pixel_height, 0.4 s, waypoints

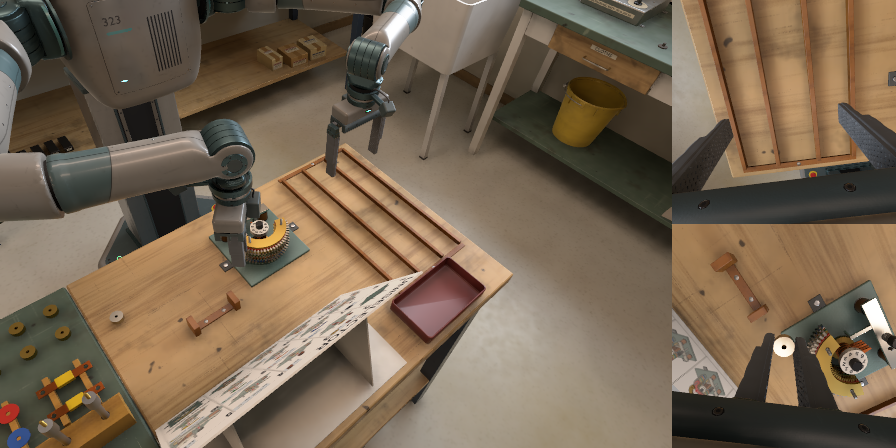R -125 706 519, 0 100 0, -3 0 100, 24. L 102 710 820, 0 100 0, -75 0 -66, 128. Base. Camera 821, 7 76 65, 100 -9 0

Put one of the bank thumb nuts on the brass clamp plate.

R249228113500458500490 L352158112 B500500500
